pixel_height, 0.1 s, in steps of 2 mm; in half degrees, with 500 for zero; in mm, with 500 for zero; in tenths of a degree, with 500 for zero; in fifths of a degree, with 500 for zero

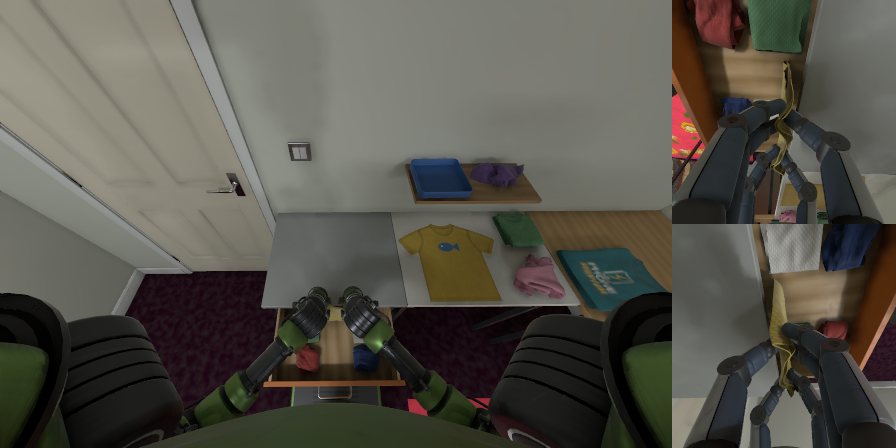R 37 849 214, -14 99 3, 2 3 -100, 0, tips 0 -6 147, 12 6 148, -12 6 148. L -41 849 213, 14 99 4, -2 -3 100, 0, tips 0 6 147, 12 -7 148, -12 -5 148. Base. Head 0 55. Camera 1760, 0 82 57, 100 0 0

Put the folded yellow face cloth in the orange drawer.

R345317446500501500500t500516492i500487494m500487494 L324317446500500500500t500482491i500514493m500513494 B500500500
